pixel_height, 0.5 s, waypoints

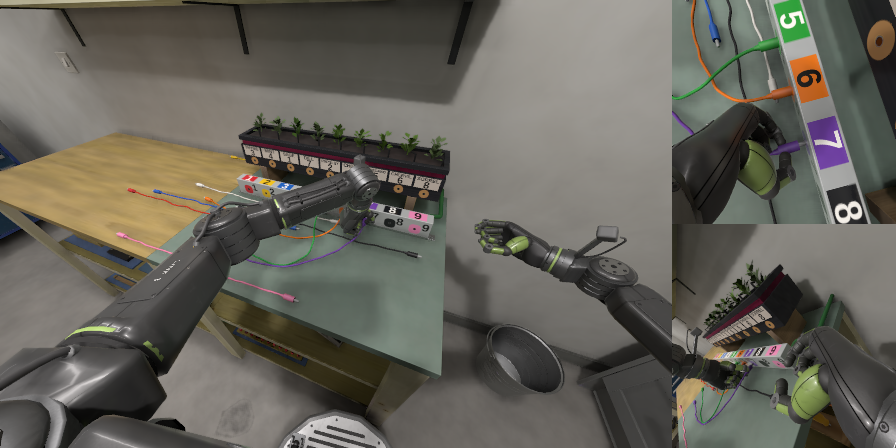R 338 394 381, -96 21 16, 17 1 99, 8, tips 17 30 106, 18 64 107, 6 44 74, -10 40 66, -22 39 60. L 90 474 510, 60 77 23, 80 -57 -20, 2, tips 17 -34 106, 18 -58 107, 7 -45 63, -10 -43 56, -22 -42 51. Base. Camera 504, 0 68 74, 100 0 0

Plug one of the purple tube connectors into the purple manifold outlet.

R473236110500500499501t500499500i500500500m500500500r500501500l500499500 L364224031500500500498t502490495i502509495m500500500r500501500l501501501 B500500500
